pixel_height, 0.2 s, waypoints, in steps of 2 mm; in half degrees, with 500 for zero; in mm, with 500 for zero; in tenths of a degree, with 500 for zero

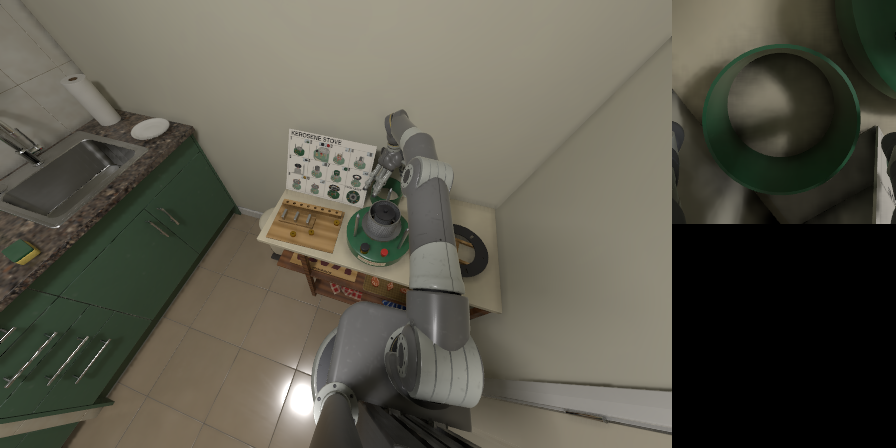R 253 785 739, 7 99 -13, -81 -2 -59, 152, tips 0 -92 176, 30 124 157, 0 91 178, -30 124 157. Base. Camera 1709, 0 84 54, 100 0 0

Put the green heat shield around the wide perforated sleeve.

R388182458501500500500t500501500i500500500m500500500r500500500 B500500500
